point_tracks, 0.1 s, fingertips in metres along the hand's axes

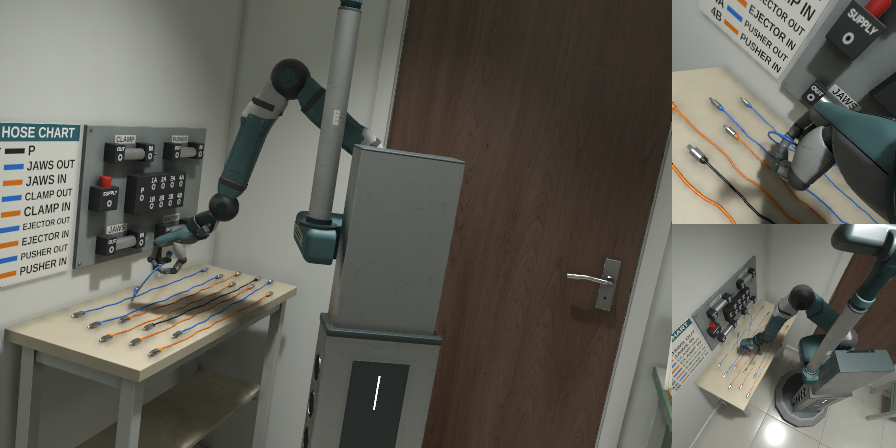R -442 129 1717, -24 97 7, -96 -24 16, 0, tips 18 38 106, 20 48 107, 6 45 63. Base. Camera 602, 15 -97 -18
0: (171.4, 228.1, 1.709)
1: (164.5, 274.9, 1.715)
2: (157.3, 272.9, 1.719)
3 thumb: (0.018, 0.038, 0.106)
4 index: (0.020, 0.048, 0.107)
5 middle: (0.006, 0.045, 0.063)
base: (0.000, 0.000, 0.000)

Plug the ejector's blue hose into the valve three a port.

0: (170.4, 227.7, 1.705)
1: (163.5, 274.7, 1.711)
2: (156.1, 272.6, 1.714)
3 thumb: (0.019, 0.044, 0.103)
4 index: (0.021, 0.043, 0.104)
